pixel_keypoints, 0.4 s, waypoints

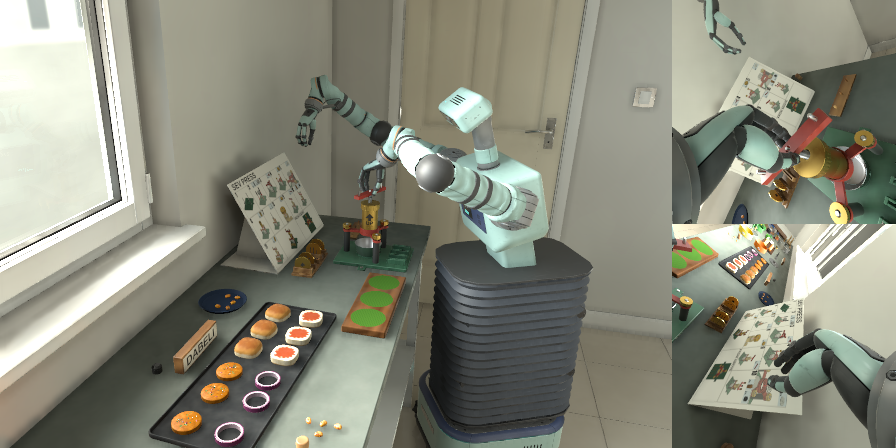R -99 -281 1889, -1 93 36, -58 28 -77, 13, tips 13 27 104, 18 53 105, 3 53 105. L 107 -102 1687, -9 94 33, 75 28 -60, 15, tips 11 -26 105, 17 -52 106, 3 -53 106. Base. Camera 1531, 1 -93 -36

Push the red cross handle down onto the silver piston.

R470325500472376498468377502t500499500i500500500m500500500 L539394499536452502531449499t502478492i501515494m501508497 B500499501
